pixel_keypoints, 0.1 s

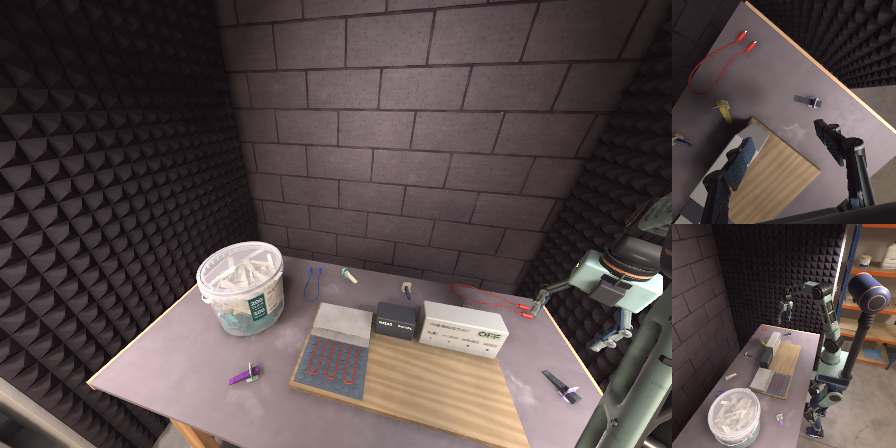R 521 228 508, 2 82 58, 64 43 -63, 95. Base. Camera 658, 0 -87 -49

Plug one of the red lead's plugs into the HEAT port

R745590601693611593744663598 B500500500
